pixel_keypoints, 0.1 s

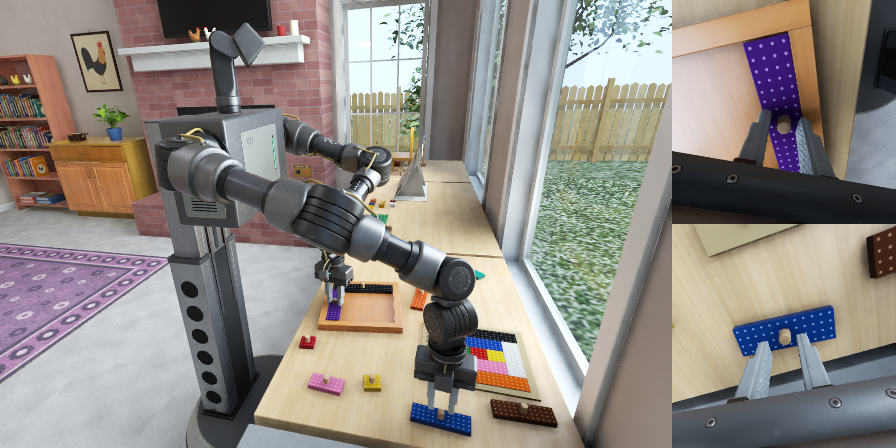R 214 365 713, 4 93 37, 94 9 -32, 28. L -3 235 1091, 4 93 37, -86 -16 49, 28. Base. Camera 1382, -4 -93 -37

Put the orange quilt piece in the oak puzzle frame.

R608696500 L496559500492607500505613500 B500500500
